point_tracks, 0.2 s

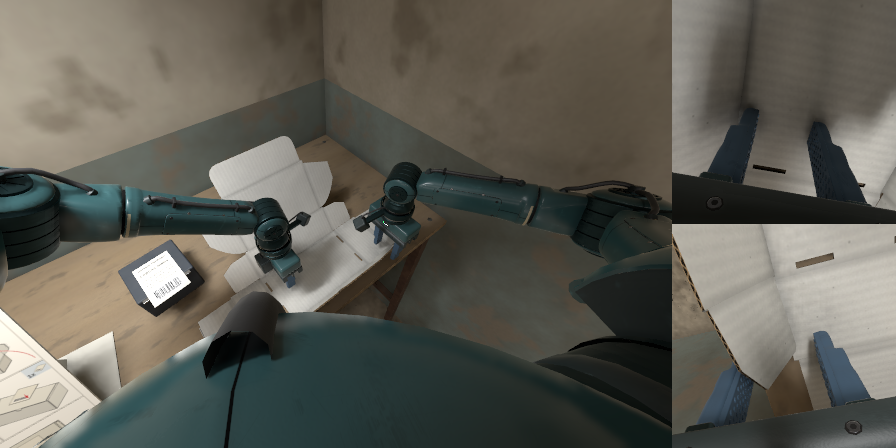R 124 56 664, -1 63 77, -63 -61 49, 47. L -122 122 642, 0 62 78, 63 61 -49, 40. Base. Camera 591, 0 -63 -78
0: (394.0, 213.4, 0.571)
1: (395.4, 254.7, 0.647)
2: (375.8, 237.1, 0.680)
10: (275.2, 246.1, 0.548)
11: (290.7, 283.2, 0.628)
12: (277.2, 265.4, 0.657)
base: (0.000, 0.000, 0.000)

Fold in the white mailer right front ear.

0: (382.3, 205.5, 0.581)
1: (384.7, 246.7, 0.658)
2: (366.5, 230.3, 0.690)
10: (275.8, 250.0, 0.557)
11: (290.8, 286.1, 0.636)
12: (277.5, 268.2, 0.665)
